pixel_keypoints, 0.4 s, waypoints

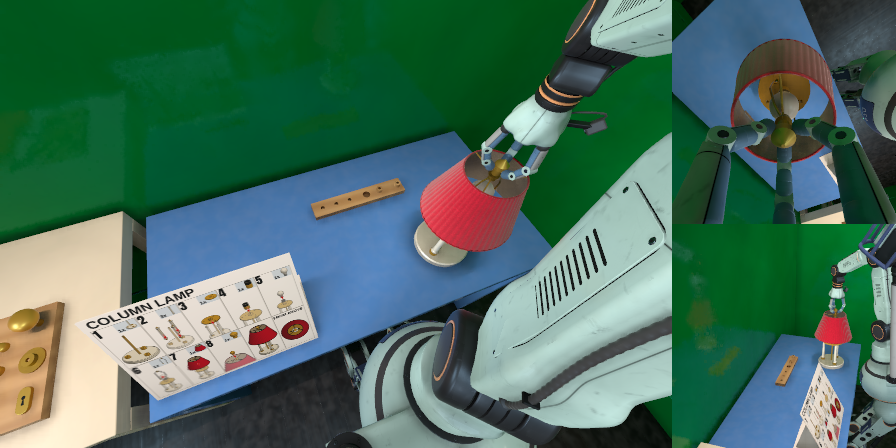R 342 -121 545, 0 49 87, -67 65 -36, 23, tips 0 -20 146, 16 10 146, -16 10 146. Base. Head -18 61. Camera 793, 0 -49 -87

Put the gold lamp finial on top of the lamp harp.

R701340505669412491657413516t500509496i487494494m513492493 B500500500 E501500
